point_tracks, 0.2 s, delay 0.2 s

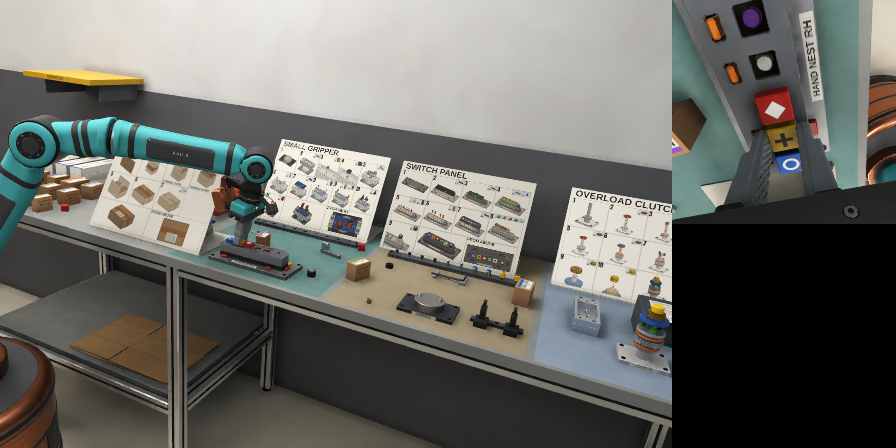R -268 41 1482, -28 88 39, -40 26 -88, 23. Base. Camera 601, 9 -94 -32
0: (248.9, 199.1, 1.436)
1: (244.0, 235.4, 1.501)
2: (235.4, 239.6, 1.463)
base: (0.000, 0.000, 0.000)

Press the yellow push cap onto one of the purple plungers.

0: (249.1, 198.1, 1.435)
1: (241.8, 235.5, 1.490)
2: (237.8, 237.5, 1.472)
